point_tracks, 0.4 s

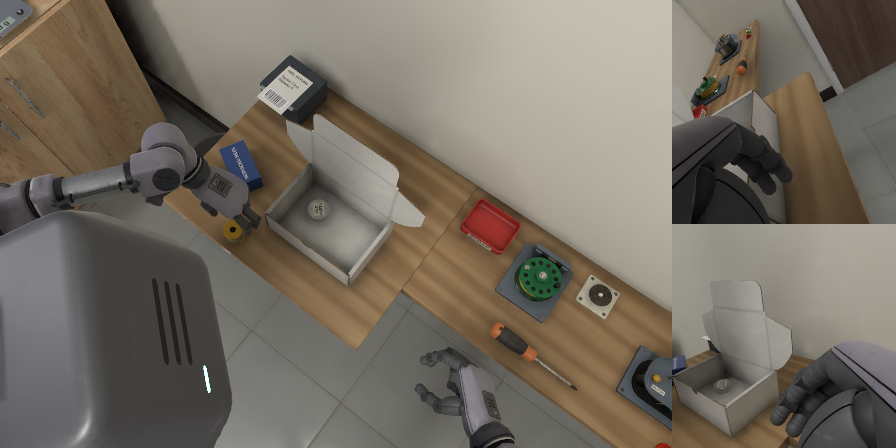R 150 253 891, -61 -3 79, 31 -92 21, 30, tips 15 24 124, 22 69 125, 5 69 125, -11 40 66, -27 38 60. L -216 -9 1104, -2 37 93, -92 -38 13, 68, tips 15 -6 125, 24 -88 126, 5 -88 126, -11 -40 66, -27 -38 59. Base. Camera 1132, 1 -36 -93
0: (485.5, 394.7, 0.796)
1: (421.2, 389.4, 0.885)
2: (429.5, 360.0, 0.896)
3: (0.015, 0.024, 0.124)
4: (0.022, 0.069, 0.125)
5: (0.005, 0.069, 0.125)
6: (-0.011, 0.040, 0.066)
7: (-0.027, 0.038, 0.060)
10: (219.7, 194.6, 0.993)
11: (211.5, 210.8, 1.110)
12: (249.2, 226.8, 1.099)
13: (0.015, -0.006, 0.125)
14: (0.024, -0.088, 0.126)
15: (0.005, -0.088, 0.126)
16: (-0.011, -0.040, 0.066)
17: (-0.027, -0.038, 0.059)
base: (0.000, 0.000, 0.000)

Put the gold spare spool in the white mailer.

0: (485.7, 394.7, 0.796)
1: (421.4, 389.3, 0.885)
2: (429.7, 360.1, 0.896)
3: (0.015, 0.025, 0.124)
6: (-0.011, 0.040, 0.065)
7: (-0.027, 0.038, 0.059)
10: (215.4, 193.5, 0.997)
11: (208.0, 210.3, 1.114)
12: (245.9, 225.4, 1.102)
16: (-0.012, -0.040, 0.065)
